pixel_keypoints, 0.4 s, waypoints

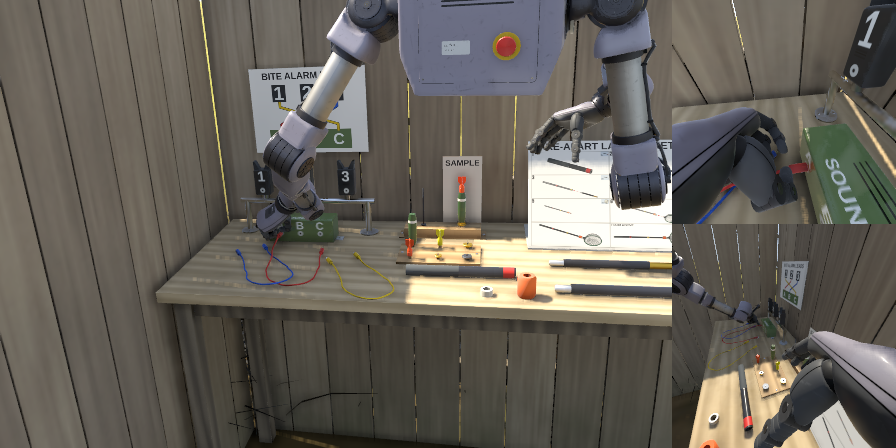R 515 -170 1514, -39 92 5, -62 -30 72, 96, tips 15 -12 123, 26 105 124, 5 106 125, -16 106 122, -40 102 103. L -173 25 1872, 16 61 77, 99 -14 -10, 8, tips 16 -30 109, 22 -63 109, 5 -43 74, -11 -40 66, -27 -38 59. Base. Camera 696, -6 -94 -34

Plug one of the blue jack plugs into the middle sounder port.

R735321500t500500500i500500500m500500500r500500500 L422484482433521484425523482t500501500i500500500m500500500r500500499l500500500 B500500500
